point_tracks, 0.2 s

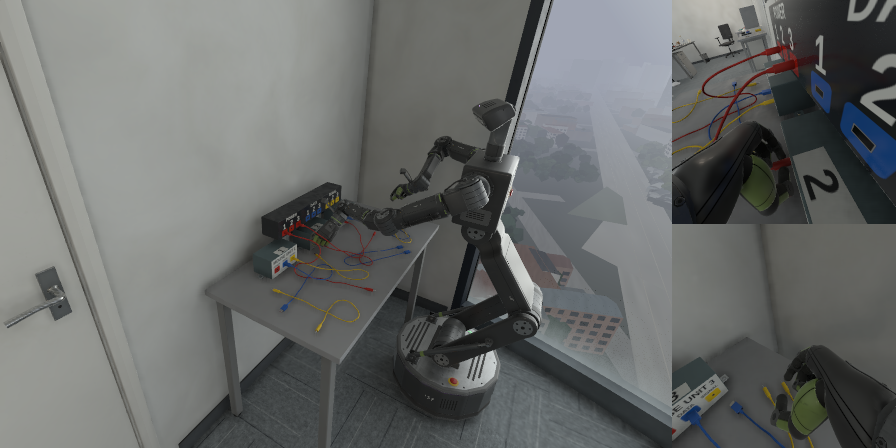R 288 -135 1840, -67 60 44, 18 -44 88, 11, tips 17 29 106, 18 65 108, 7 44 74, -10 40 66, -22 39 60. L -93 95 1622, -42 71 57, 44 -39 81, 3, tips 16 -34 106, 18 -59 109, 6 -45 63, -10 -43 56, -21 -42 51. Base. Camera 1609, 5 -89 -46
0: (406.3, 182.8, 1.787)
1: (389.1, 198.6, 1.826)
2: (389.3, 196.4, 1.854)
3: (0.017, 0.029, 0.106)
4: (0.018, 0.065, 0.108)
5: (0.007, 0.044, 0.074)
6: (-0.010, 0.040, 0.066)
7: (-0.022, 0.039, 0.060)
10: (325.4, 225.3, 1.554)
11: (316.3, 242.3, 1.631)
12: (313.9, 244.4, 1.613)
13: (0.016, -0.034, 0.106)
14: (0.018, -0.059, 0.109)
15: (0.006, -0.045, 0.063)
16: (-0.010, -0.043, 0.056)
17: (-0.021, -0.042, 0.051)
base: (0.000, 0.000, 0.000)

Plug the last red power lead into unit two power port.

0: (406.4, 182.8, 1.788)
1: (389.2, 198.6, 1.827)
2: (389.4, 196.4, 1.854)
5: (0.007, 0.044, 0.075)
6: (-0.010, 0.041, 0.066)
7: (-0.021, 0.039, 0.059)
10: (326.8, 225.8, 1.551)
11: (318.2, 242.3, 1.633)
12: (314.8, 245.2, 1.608)
13: (0.017, -0.028, 0.107)
14: (0.017, -0.067, 0.108)
15: (0.006, -0.044, 0.069)
16: (-0.010, -0.043, 0.060)
17: (-0.021, -0.040, 0.055)
